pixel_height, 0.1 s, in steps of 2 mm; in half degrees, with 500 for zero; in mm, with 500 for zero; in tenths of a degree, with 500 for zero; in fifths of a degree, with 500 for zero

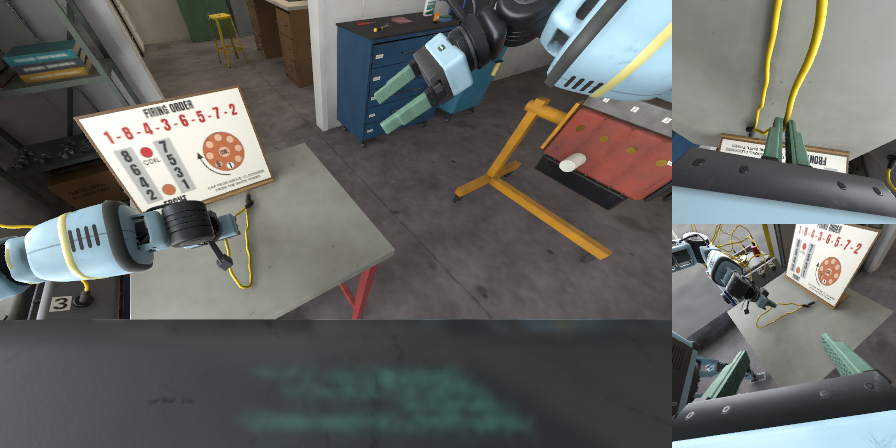R 88 186 404, -77 64 0, 1 0 100, 100. L -304 499 351, -18 86 48, -93 1 -36, 6. Base. Head 0 52. Camera 1418, 0 79 62, 100 0 0

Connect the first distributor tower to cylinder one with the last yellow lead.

R385108616 L226246449499499500494 B500500500
